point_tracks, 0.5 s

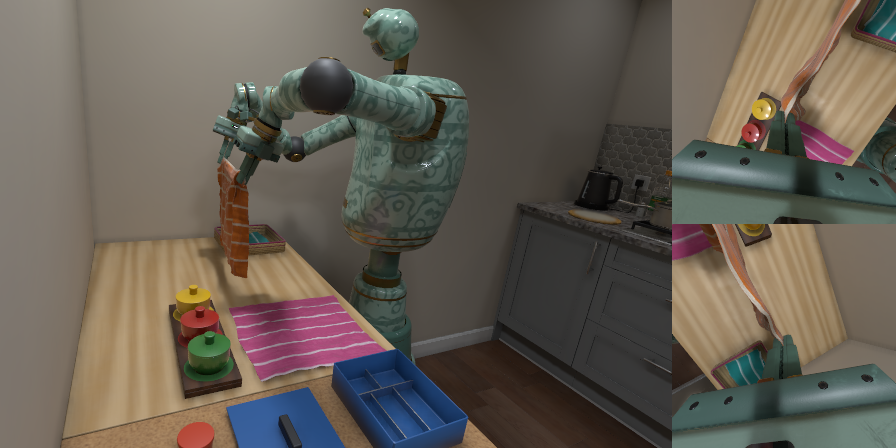R -346 -193 1222, -34 94 0, -88 -32 -34, 2. L -235 -115 1014, -48 83 29, 70 16 70, 2. Base. Camera 537, 10 -95 -28
0: (234.9, 122.4, 1.222)
1: (224.8, 160.8, 1.226)
2: (217.8, 158.1, 1.218)
10: (262.4, 135.2, 0.979)
11: (245.7, 178.6, 1.021)
12: (238.3, 176.5, 1.006)
base: (0.000, 0.000, 0.000)

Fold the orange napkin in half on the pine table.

0: (234.9, 122.4, 1.222)
1: (224.6, 160.7, 1.225)
2: (218.1, 158.2, 1.218)
10: (262.5, 135.2, 0.979)
11: (245.5, 178.5, 1.021)
12: (238.5, 176.5, 1.006)
